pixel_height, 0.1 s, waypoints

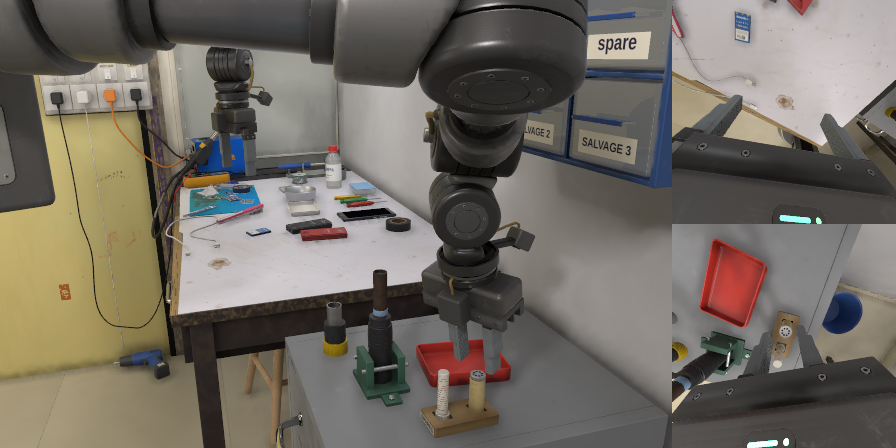R 165 369 627, 15 98 15, 69 1 -73, 34. L -213 222 1170, 0 100 0, 55 0 -83, 110. Base. Camera 460, -1 29 96, 100 3 0

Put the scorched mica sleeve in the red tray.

R468323130499500500500 L237165238 B500500500
